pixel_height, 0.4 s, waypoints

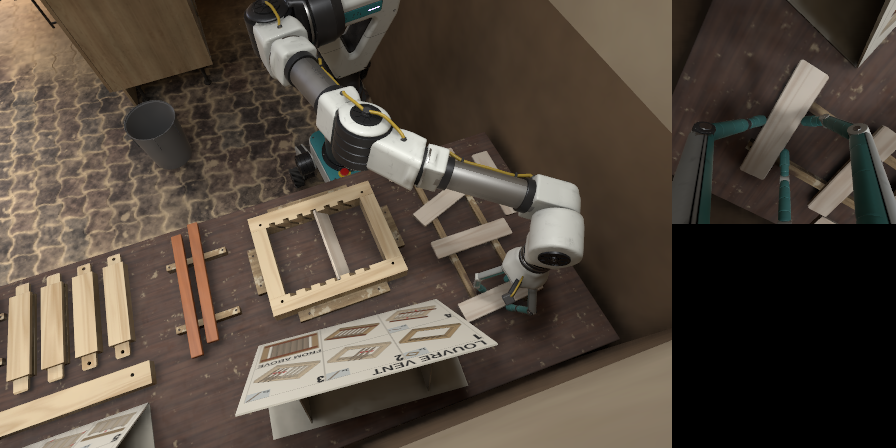R 324 909 270, 0 100 0, -39 0 92, 59, tips 0 -37 199, 30 19 199, -31 19 199. Base. Camera 930, -5 89 44, 100 5 0

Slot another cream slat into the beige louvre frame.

R500279069498507500485t500504499i498497500m502497500 B500500500
